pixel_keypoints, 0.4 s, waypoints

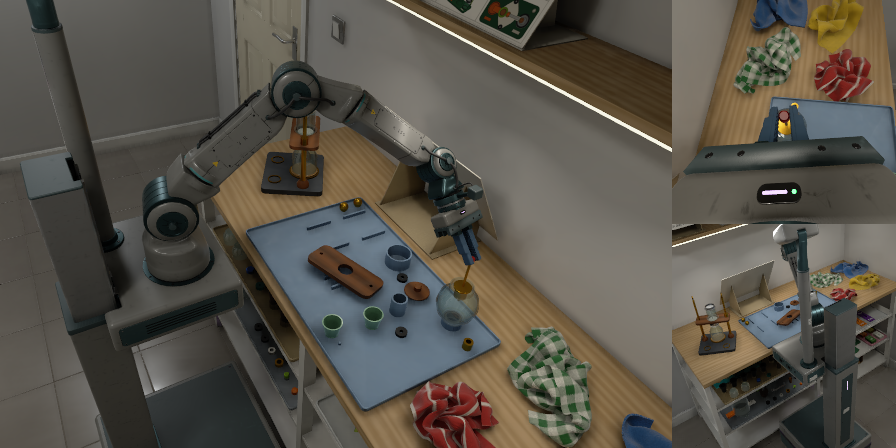R 306 76 1202, 37 92 8, -77 36 -53, 15. Base. Camera 1024, 7 -78 -63

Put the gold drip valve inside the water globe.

R610506532632573529624580533 B500500500
